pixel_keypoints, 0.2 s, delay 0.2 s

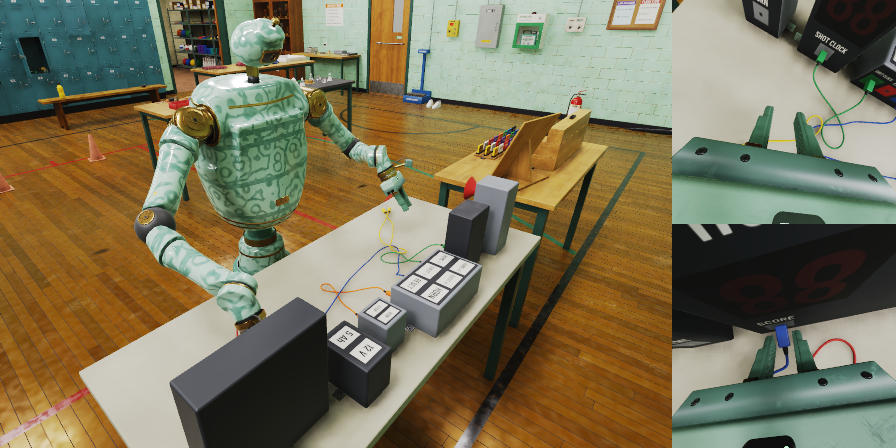R -123 336 852, 42 91 9, -65 36 -66, 25. L 257 -66 1423, 53 83 16, -42 42 -81, 30. Base. Camera 754, -1 -88 -47

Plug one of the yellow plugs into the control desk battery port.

R414607542446666543429686539 L547435528565472553561465553
